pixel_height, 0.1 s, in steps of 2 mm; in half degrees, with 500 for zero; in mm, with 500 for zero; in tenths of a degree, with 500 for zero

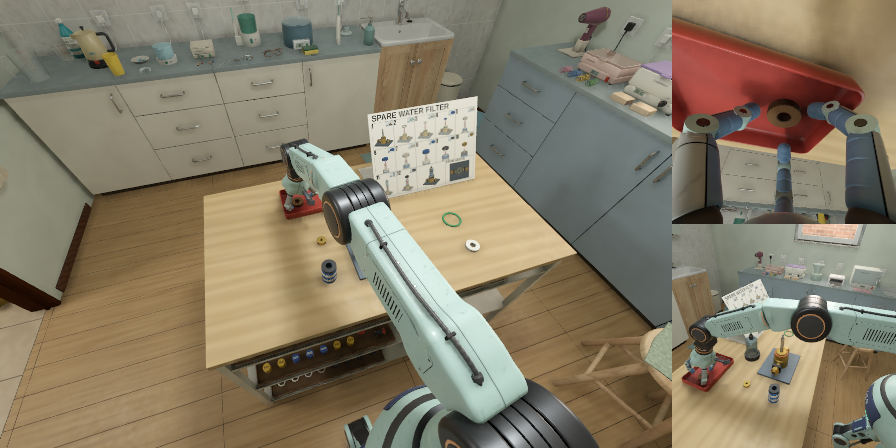R -140 720 708, -12 96 27, -99 -11 -8, 61, tips 0 -39 146, 33 19 146, -34 20 147. Base. Camera 1553, 0 77 63, 100 0 0

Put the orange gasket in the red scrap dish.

R295190433500500500513t500493500i506504500m495503500 B500500500
